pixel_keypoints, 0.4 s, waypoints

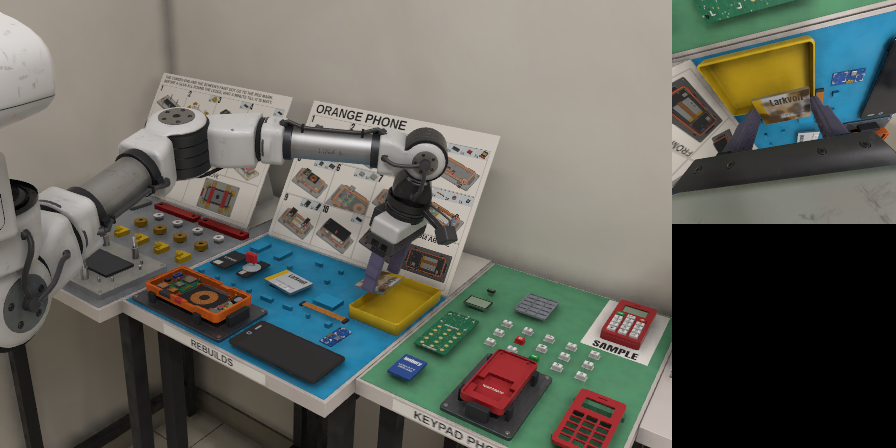R 77 84 1052, -24 83 49, -56 29 -77, 71. Base. Camera 550, 3 -92 -39

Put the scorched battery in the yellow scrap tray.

R570503508562580503536605514
